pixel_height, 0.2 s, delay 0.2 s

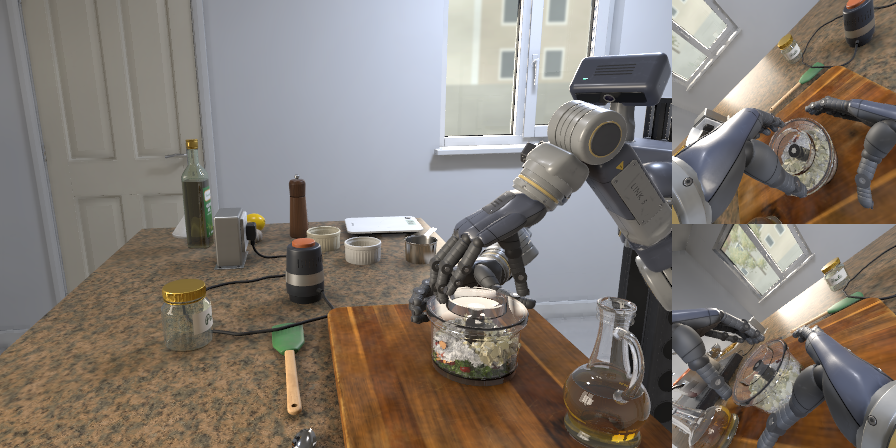R 197 313 702, -4 21 -98, -100 0 4, 96, tips 15 -36 106, 21 130 107, 4 130 108, -12 131 105, -30 124 85. L 190 260 652, 0 100 0, 100 0 -1, 96, tips 15 9 124, 21 -102 125, 4 -103 125, -12 -103 122, -27 -99 105. Camera 403, -1 25 97, 100 2 0

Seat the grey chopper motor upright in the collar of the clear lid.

R474304096t500500500i500499500m500500500r500500500l500501500 L481282149t500500500i500500500m500500500r499501500l499497498
